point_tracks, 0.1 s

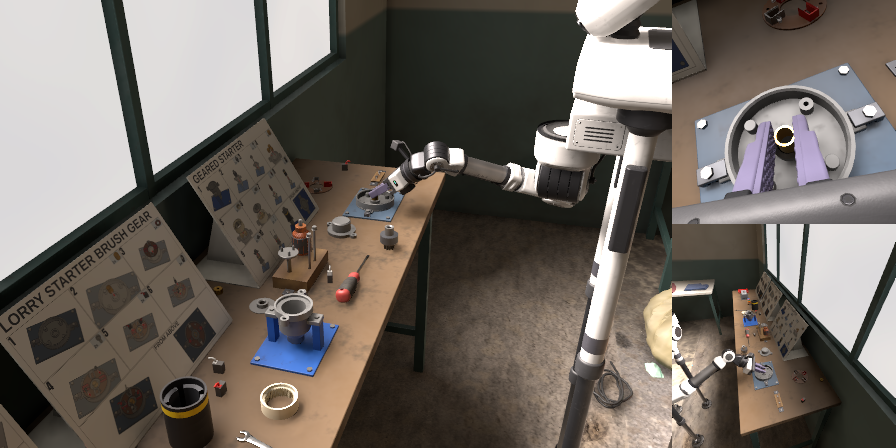R 115 -92 1777, -68 39 62, 47 -42 78, 17. Base. Camera 793, -3 -88 -47
0: (406.3, 172.9, 1.703)
1: (372.1, 193.5, 1.763)
2: (377.4, 188.7, 1.791)
base: (0.000, 0.000, 0.000)

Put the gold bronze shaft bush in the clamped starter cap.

0: (406.2, 174.0, 1.704)
1: (373.3, 193.4, 1.771)
2: (376.2, 190.8, 1.786)
